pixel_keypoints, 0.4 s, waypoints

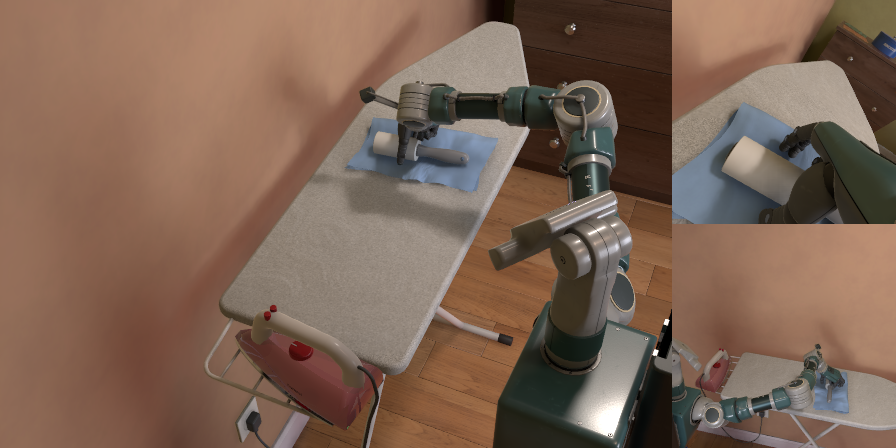R 151 -167 1864, -11 67 73, 33 -67 67, 72, tips 15 3 125, 24 90 126, 6 90 125, -10 40 65, -21 39 60. Camera 2094, -6 -72 -70

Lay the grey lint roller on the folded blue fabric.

R579296485562384484575342487t500500500i500500500m500500500r500500500l501500499
